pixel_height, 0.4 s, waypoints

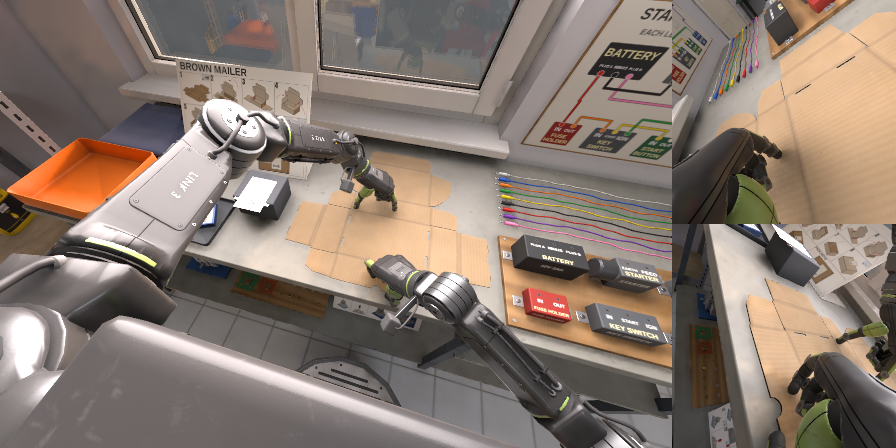R 107 596 241, -4 100 7, -54 -8 84, 26, tips 18 18 106, 16 76 107, 6 44 74, -10 40 66, -22 39 59. L 119 581 480, 1 100 0, -100 1 8, 69, tips 15 12 122, 16 -100 125, 6 -44 74, -10 -40 66, -22 -39 60. Base. Head 16 54. Camera 594, 0 81 58, 100 0 0

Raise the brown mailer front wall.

R380281001500500500501t499500501i500500500m500500500r500500500l500499500 L375208007500500501485t502496500i500509502m500500500r500500501l500500500 B500500500
